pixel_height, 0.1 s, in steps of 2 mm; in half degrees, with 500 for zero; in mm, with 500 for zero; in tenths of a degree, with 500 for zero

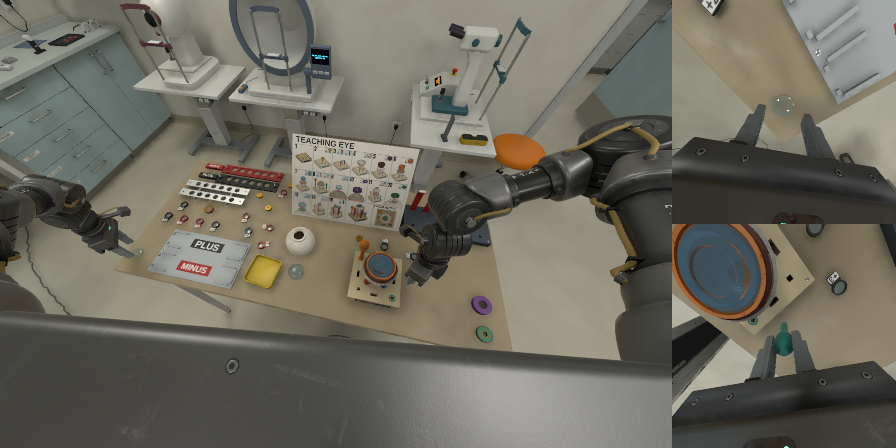R 222 607 222, 0 100 0, 66 0 75, 22. L -706 682 347, 0 100 0, 49 0 -87, 50. Base. Camera 1582, 0 84 54, 100 0 0

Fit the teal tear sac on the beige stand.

R401286485500500500494 L127247450 B500500500
